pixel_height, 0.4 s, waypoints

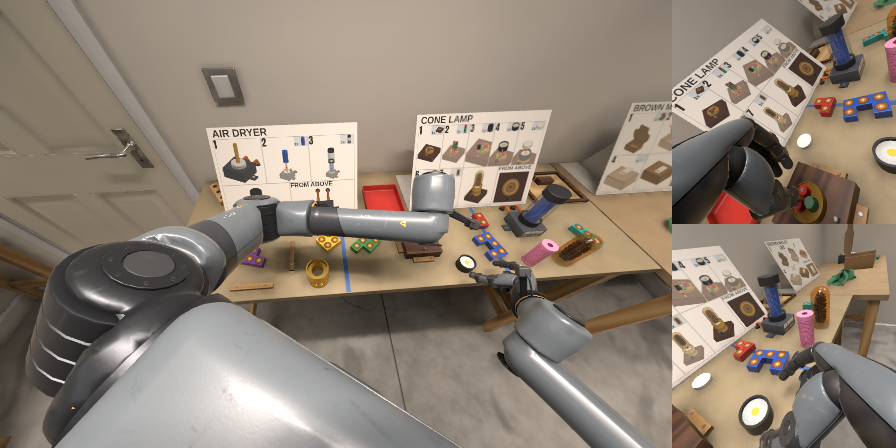R 394 534 262, -30 71 64, 94 10 33, 43, tips 17 6 123, 27 87 125, 6 44 75, -13 41 67. L 261 482 388, 5 100 3, -54 5 -84, 21, tips 17 -28 124, 25 -66 124, 6 -66 125, -13 -41 66. Base. Head 28 52. Camera 587, 0 79 62, 100 0 0

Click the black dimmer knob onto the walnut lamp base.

R487271054500500500499t500500500i500500500m500500500r500500500 L433214131500500500501t500500500i500500500m500500500r500500500 B500500500
